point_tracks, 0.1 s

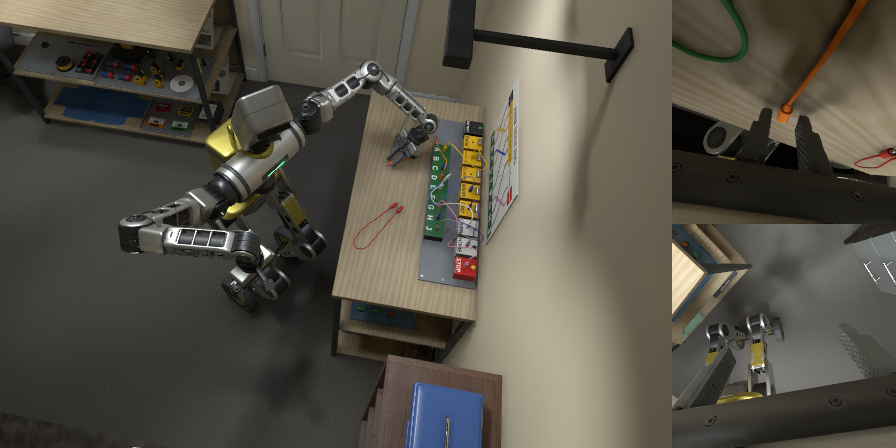R -218 156 1399, -3 49 87, -64 66 -39, 110. L 218 -247 2001, -61 59 53, 39 81 -45, 26. Base. Camera 1634, 3 -49 -87
0: (250.0, 261.5, 1.295)
1: (271.6, 263.8, 1.425)
2: (238.2, 297.4, 1.374)
10: (412.1, 138.9, 1.938)
11: (393.4, 164.1, 1.991)
12: (388.2, 155.2, 2.012)
base: (0.000, 0.000, 0.000)

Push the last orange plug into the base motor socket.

10: (411.7, 139.9, 1.943)
11: (393.2, 165.0, 1.996)
12: (388.0, 156.1, 2.017)
